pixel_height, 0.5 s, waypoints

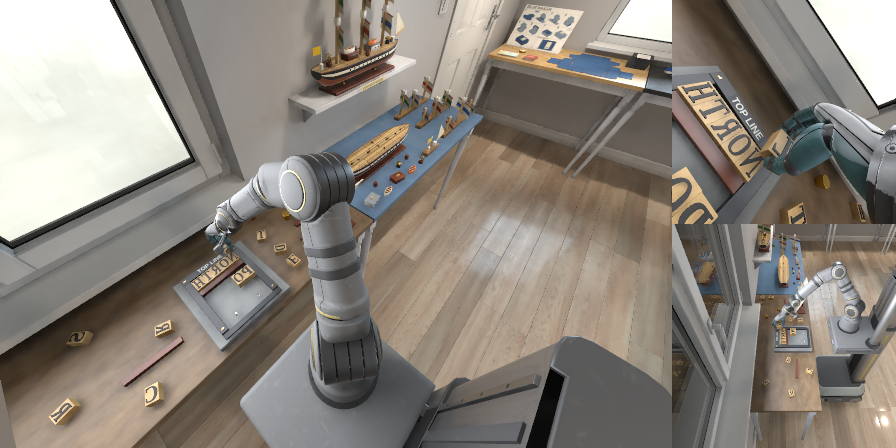R -335 621 443, 0 100 0, -89 0 45, 33, tips 12 15 104, 18 61 106, 4 61 105. Base. Head -48 50. Camera 697, 0 76 65, 100 0 0

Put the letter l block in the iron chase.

R223271077500523500486t501509498i500495499m500497499 B500500500 E500500
